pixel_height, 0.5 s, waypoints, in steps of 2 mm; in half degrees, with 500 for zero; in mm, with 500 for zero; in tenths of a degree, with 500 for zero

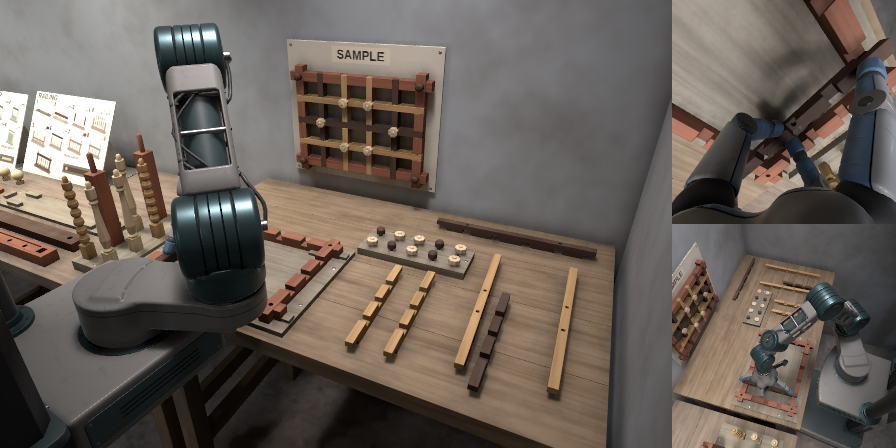R -321 547 979, -11 99 4, -88 -12 46, 9, tips 0 -14 156, 116 0 145, 0 14 157, -117 0 144. Base. Camera 1410, -1 48 87, 100 3 0

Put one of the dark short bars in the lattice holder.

R205233426501500501491t500526483i493500505m500459466r507500505 B500500500
